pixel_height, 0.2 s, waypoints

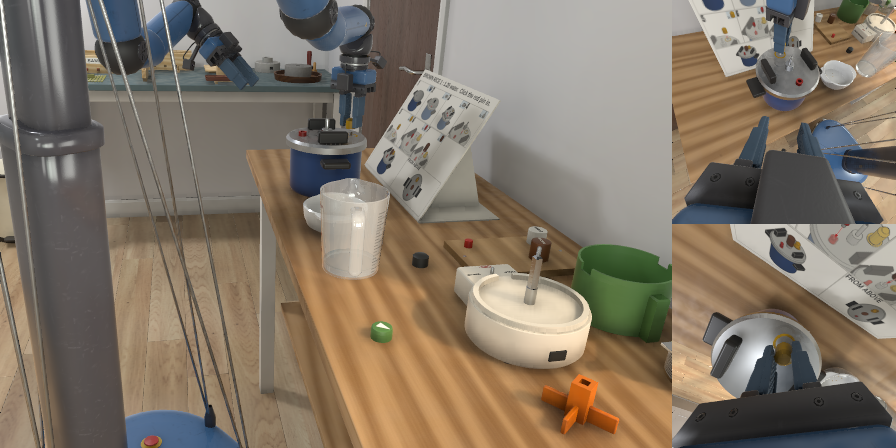R 52 321 1452, 0 100 0, 82 0 -57, 24. L -202 251 1521, 69 67 -28, -38 1 -93, 42. Base. Camera 488, 2 37 93, 100 -5 0

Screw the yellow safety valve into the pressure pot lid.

R350124159500500500476 L246080237 B500500500
